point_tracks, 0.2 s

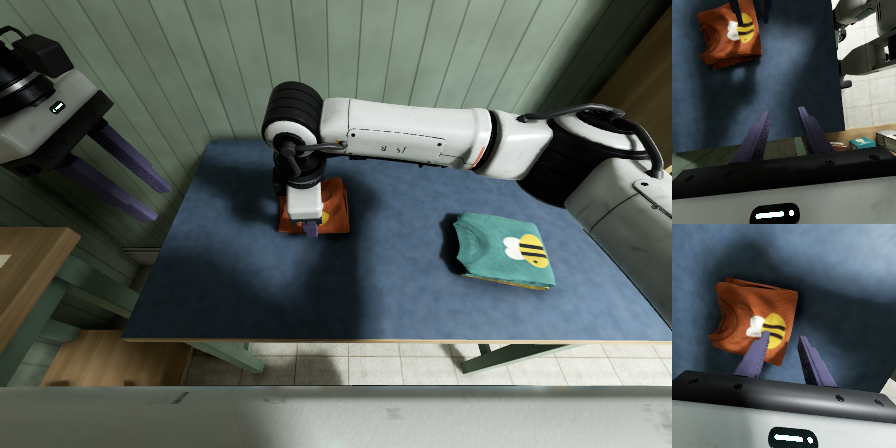R -50 -10 522, -2 40 92, 7 92 -40, 49. L -288 -38 407, 26 56 79, -1 81 -58, 48. Base. Head 0 54. Camera 480, 0 -58 -81
0: (304.7, 186.6, 0.412)
1: (309.5, 202.8, 0.536)
2: (310.6, 233.8, 0.509)
10: (70.7, 135.2, 0.313)
11: (142.2, 215.8, 0.387)
12: (160.4, 182.8, 0.427)
base: (0.000, 0.000, 0.000)
head: (-0.002, 0.950)

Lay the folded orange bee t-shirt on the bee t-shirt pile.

0: (305.1, 187.9, 0.418)
1: (309.7, 204.7, 0.542)
2: (310.8, 235.3, 0.513)
10: (70.6, 135.1, 0.313)
11: (142.1, 215.8, 0.387)
12: (160.3, 182.7, 0.427)
